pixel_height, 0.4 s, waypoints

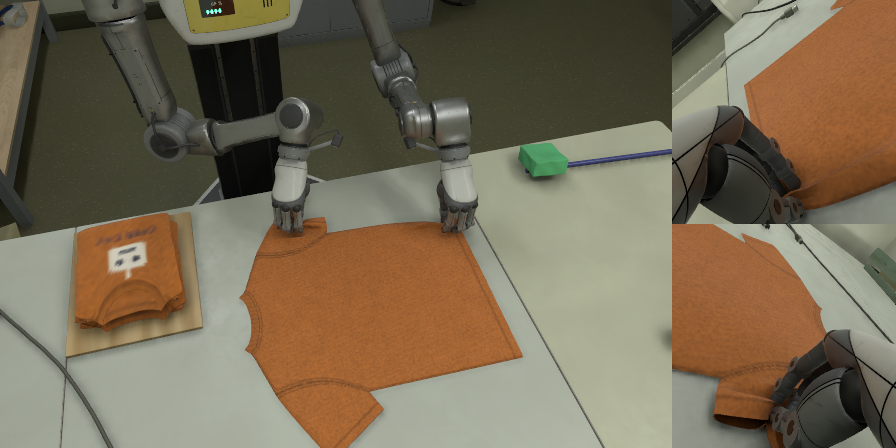R -82 889 737, 0 100 -2, -20 -2 -98, 0, tips 19 51 129, 26 63 134, 6 60 133, -11 61 131. L 247 888 734, 1 100 -3, -23 3 97, 5, tips 16 -38 134, 25 -59 135, 6 -59 135, -11 -60 131. Base. Camera 905, 0 77 64, 100 0 0

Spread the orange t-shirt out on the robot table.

R296223013500500500500t502525487i496479492m500492497r500497500 L446224014500500500495t501493500i500506500m500506500r500508500 B500500500
